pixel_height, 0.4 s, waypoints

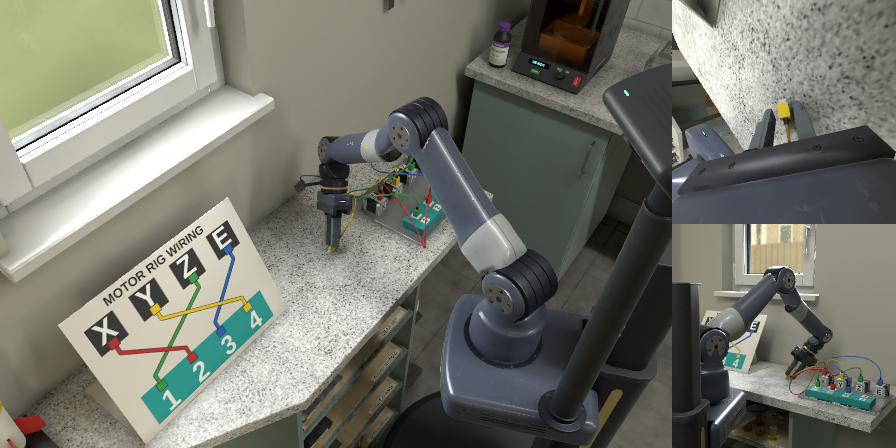R -8 1153 1094, -3 81 -58, -38 53 76, 28. Base. Camera 1180, 0 71 71, 100 0 0

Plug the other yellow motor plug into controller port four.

R331240025500500500500
